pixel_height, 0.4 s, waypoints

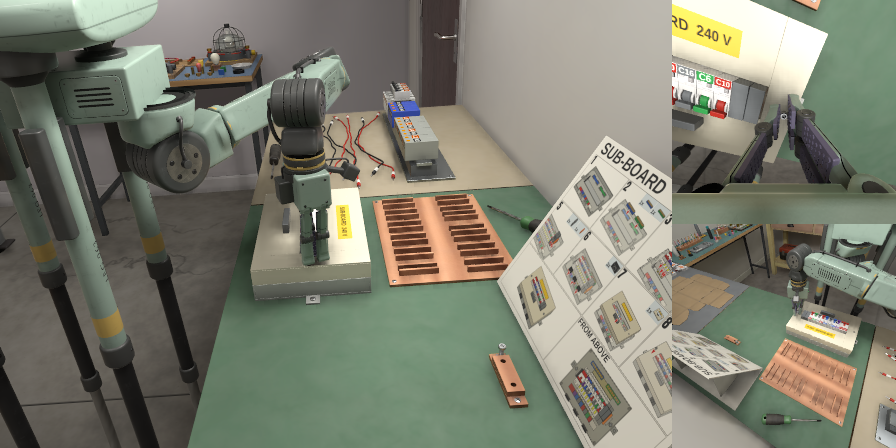R -66 445 756, 0 100 0, 34 0 -94, 9. Base. Camera 527, -3 47 88, 100 6 0

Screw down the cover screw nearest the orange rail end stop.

R311251083500609500492 B500500500
